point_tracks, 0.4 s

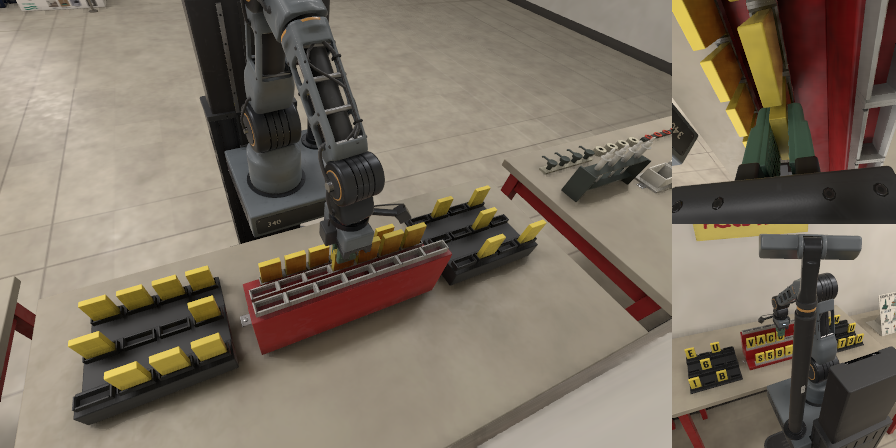R 16 54 636, -6 65 76, 39 71 -59, 11. Base. Camera 658, 6 -65 -76
0: (348.8, 208.6, 0.545)
1: (340.0, 244.9, 0.645)
2: (346.4, 257.0, 0.626)
base: (0.000, 0.000, 0.000)

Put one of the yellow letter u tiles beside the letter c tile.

0: (348.7, 209.0, 0.546)
1: (338.5, 242.2, 0.650)
2: (348.0, 260.4, 0.623)
